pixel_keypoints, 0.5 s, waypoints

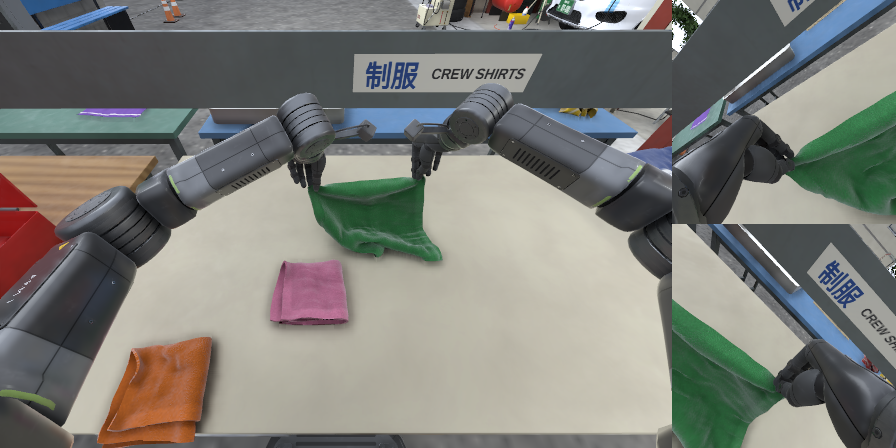R 198 -121 633, 0 66 75, -19 -73 65, 0, tips 14 42 124, 21 47 125, 4 51 127, -13 47 122, -28 49 110. L -48 -96 611, 0 66 75, 18 74 -65, 0, tips 16 -38 125, 22 -53 126, 4 -50 126, -12 -47 122, -27 -49 109. Base. Head 0 45. Camera 1356, 0 -66 -75

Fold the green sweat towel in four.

R597315345584406363580395375t508541473i497476487m501483491r500500500l500500500 L457320364464412380464401391t506452471i496530484m501515491r500501500l500500500 B500500500
